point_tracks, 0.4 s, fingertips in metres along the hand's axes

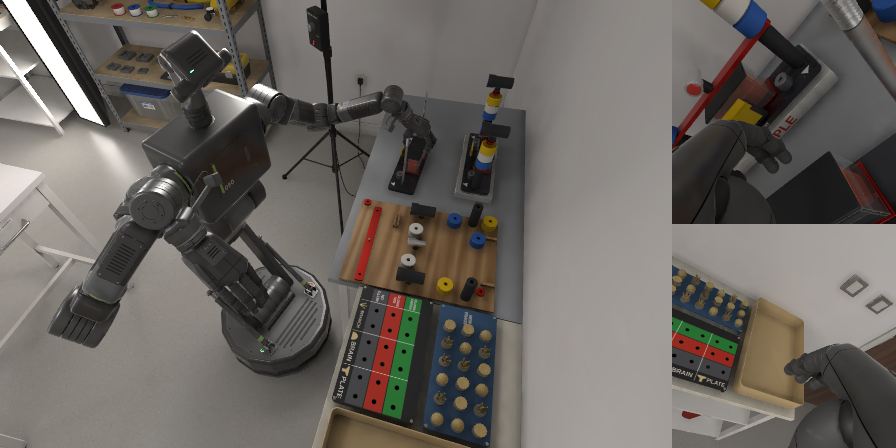R -187 117 776, 5 62 79, 84 40 -36, 96, tips 15 -12 123, 21 106 124, 4 106 125, -13 107 122, -28 104 102. L 303 -291 1486, 10 48 87, -94 -24 24, 65, tips 15 -6 124, 24 -87 125, 6 -86 126, -10 -40 62, -21 -39 57. Base. Camera 1126, -5 -61 -79
0: (222.4, 248.4, 0.682)
1: (217.2, 270.1, 0.797)
2: (262.2, 297.2, 0.755)
3 thumb: (0.015, -0.012, 0.123)
4 index: (0.021, 0.106, 0.124)
5 middle: (0.004, 0.106, 0.125)
6 ring: (-0.013, 0.107, 0.122)
7 little: (-0.028, 0.104, 0.102)
10: (418.9, 122.5, 1.382)
11: (405.1, 142.8, 1.497)
12: (427.7, 147.2, 1.476)
13 thumb: (0.015, -0.006, 0.124)
14 index: (0.024, -0.087, 0.125)
15 middle: (0.006, -0.086, 0.126)
16 ring: (-0.010, -0.040, 0.062)
17 little: (-0.021, -0.039, 0.057)
base: (0.000, 0.000, 0.000)

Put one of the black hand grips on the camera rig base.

0: (222.5, 248.6, 0.682)
1: (217.2, 270.2, 0.797)
2: (262.2, 297.3, 0.755)
10: (428.1, 115.5, 1.283)
11: (412.0, 138.9, 1.395)
12: (436.2, 142.4, 1.379)
13 thumb: (0.015, -0.007, 0.124)
15 middle: (0.006, -0.087, 0.125)
16 ring: (-0.010, -0.040, 0.065)
17 little: (-0.021, -0.039, 0.060)
